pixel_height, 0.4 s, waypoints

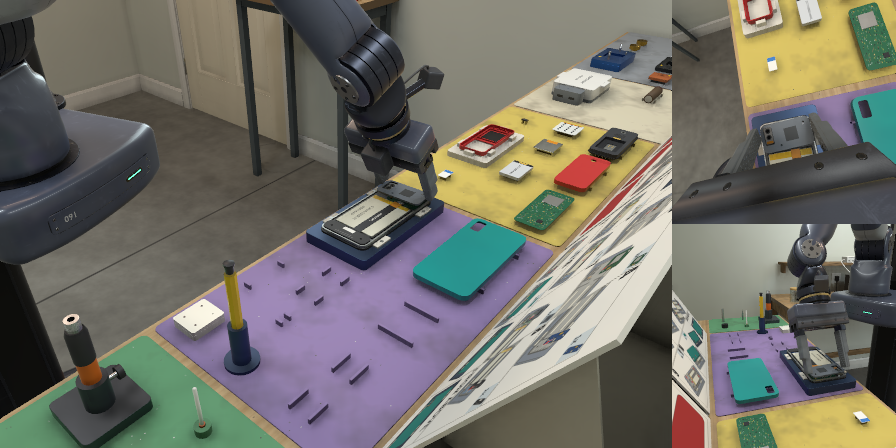R 96 405 721, 29 88 38, 79 0 -61, 71. Base. Camera 449, -1 55 83, 100 1 0

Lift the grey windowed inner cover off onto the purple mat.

R404181044500500500495 B500500500
